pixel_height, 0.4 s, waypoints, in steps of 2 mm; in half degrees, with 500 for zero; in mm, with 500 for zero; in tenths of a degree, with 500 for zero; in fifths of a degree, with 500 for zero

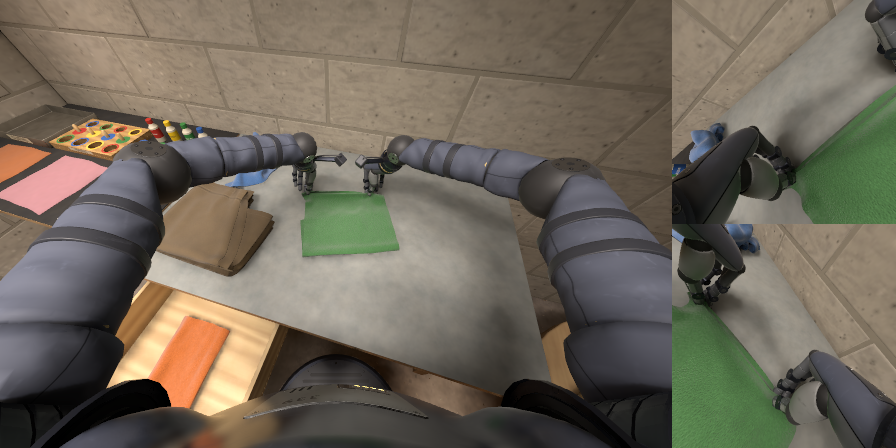R 114 541 555, -3 99 -14, -31 13 94, 0, tips 17 39 124, 22 53 126, 8 49 126, -13 48 121, -28 49 110. L -95 539 561, -15 98 -16, -2 -17 -99, 0, tips 17 -38 125, 22 -50 125, 8 -47 126, -12 -46 121, -27 -49 109. Base. Head 0 53. Camera 1367, 0 80 61, 100 0 0

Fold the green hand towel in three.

R367189413503500498500t502534483i497478490m497490494r500501500l500501500 L305188413503500496500t503466483i497520491m498509495r500500500l499498501 B500500500 E500500
